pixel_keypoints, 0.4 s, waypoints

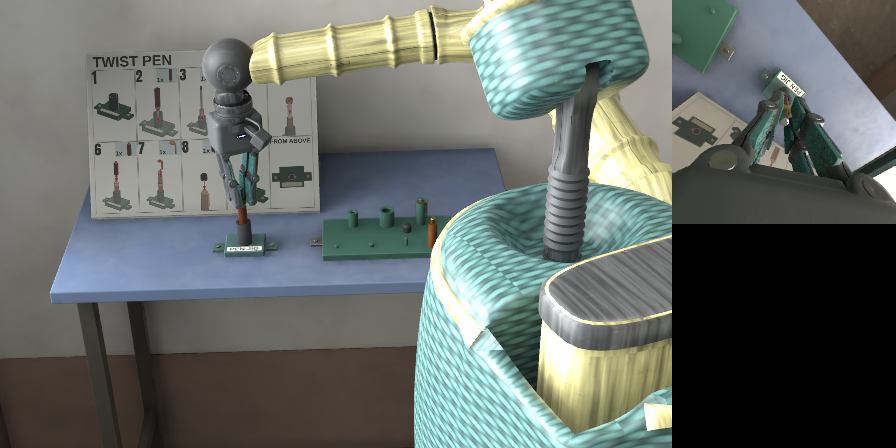R -162 -55 1904, 3 86 51, -91 24 -35, 13. Camera 1049, -3 -85 -52

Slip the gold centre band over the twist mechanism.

R400362502410454501399458503
